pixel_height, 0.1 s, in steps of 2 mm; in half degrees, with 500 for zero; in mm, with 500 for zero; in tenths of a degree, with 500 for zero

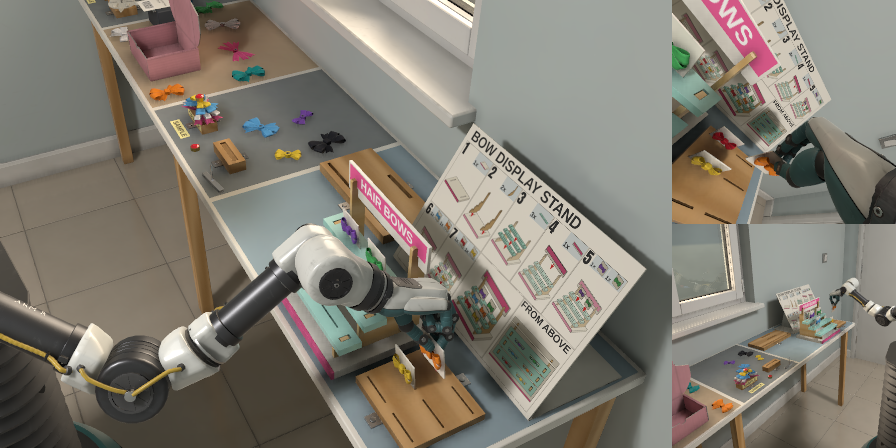R 143 817 709, 34 92 -20, 86 -23 45, 0, tips 15 39 124, 24 51 126, 6 52 125, -10 42 56, -22 42 51. Base. Camera 1735, 0 64 77, 100 0 0

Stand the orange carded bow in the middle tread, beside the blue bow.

R403316465500500499500t501511496i498494498m500495497r500500500l501499500 B500500500
